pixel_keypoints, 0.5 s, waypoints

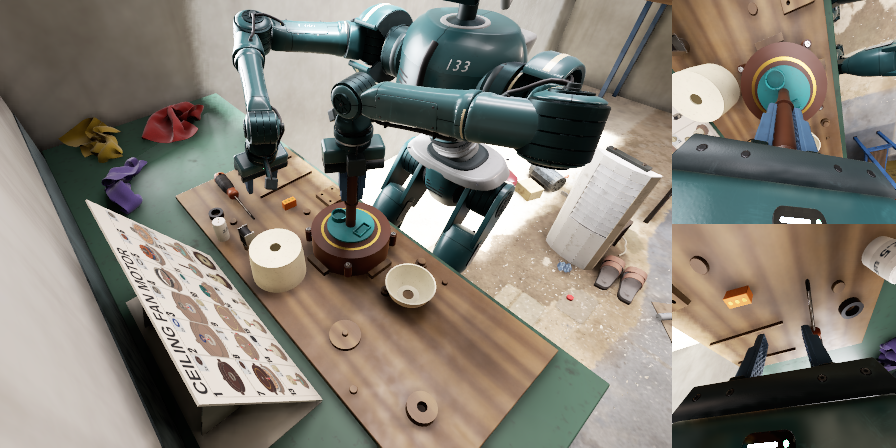R -185 -98 915, -19 44 88, -84 40 -38, 48. L 31 -63 755, 1 70 72, 99 -11 10, 21. Base. Camera 1485, -1 -71 -71

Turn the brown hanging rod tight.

R425395499437432499412447499 L516378503519453500509454504 B500500500
